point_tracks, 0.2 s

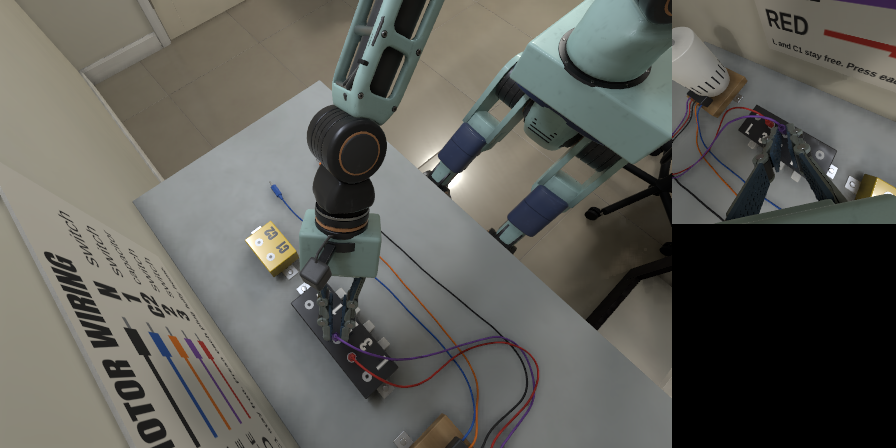R 1 151 507, -3 84 54, -100 -7 5, 11. Camera 620, -2 -39 -92
0: (338.9, 261.8, 0.442)
1: (346.3, 325.6, 0.506)
2: (325.3, 323.8, 0.508)

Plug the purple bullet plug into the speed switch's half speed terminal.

0: (340.0, 263.2, 0.447)
1: (343.5, 325.8, 0.512)
2: (330.2, 324.7, 0.513)
